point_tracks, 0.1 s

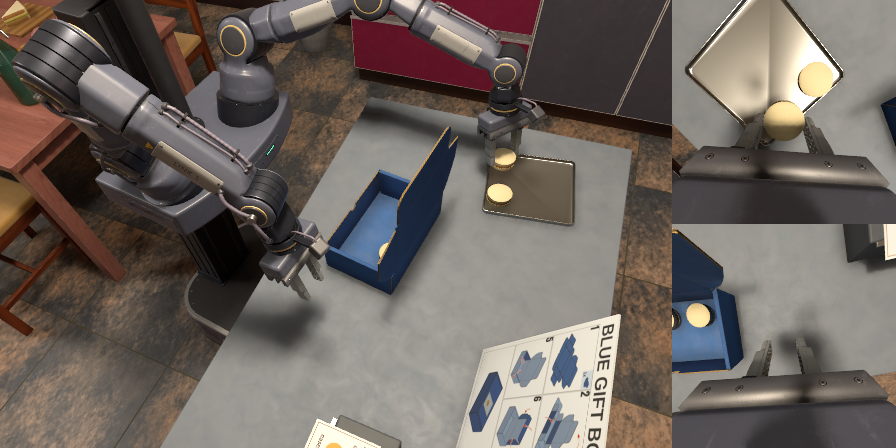R -47 111 889, 30 67 68, -52 71 -47, 35. L 393 -163 1134, 18 73 66, -90 39 -18, 55. Base. Camera 1759, -10 -60 -79
0: (285.6, 240.9, 0.807)
1: (317.6, 271.6, 0.902)
2: (301.2, 294.6, 0.876)
10: (504.1, 108.8, 1.056)
11: (488.0, 159.8, 1.127)
12: (514.9, 148.2, 1.141)
base: (0.000, 0.000, 0.000)

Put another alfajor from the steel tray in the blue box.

0: (285.7, 241.0, 0.807)
1: (317.7, 271.7, 0.902)
2: (301.3, 294.7, 0.876)
10: (487.3, 99.4, 1.043)
11: (474.1, 151.9, 1.114)
12: (499.0, 138.7, 1.132)
